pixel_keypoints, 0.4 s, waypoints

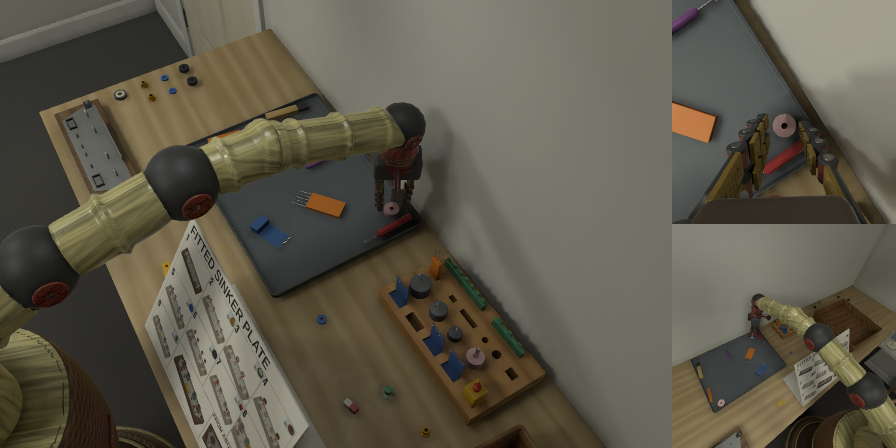R 120 -55 1442, 1 42 91, 100 0 -2, 38. Base. Camera 1196, -1 -58 -81

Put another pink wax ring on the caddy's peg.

R559433516542472515568471516 B500500500
